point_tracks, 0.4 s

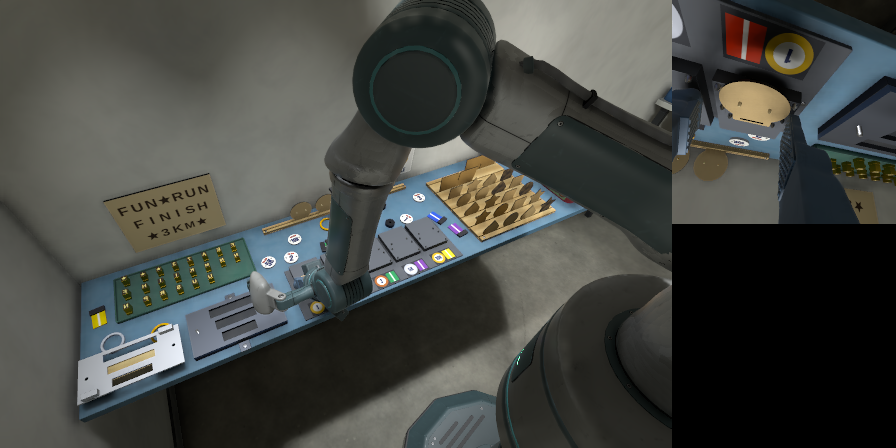R -80 137 824, -37 15 92, -87 30 -40, 72. Base. Camera 733, 0 -68 -73
0: (317.1, 282.8, 0.714)
1: (317.9, 275.5, 0.842)
2: (281.7, 290.0, 0.806)
base: (0.000, 0.000, 0.000)

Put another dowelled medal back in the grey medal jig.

0: (317.3, 267.4, 0.704)
1: (320.0, 266.9, 0.832)
2: (281.0, 269.9, 0.798)
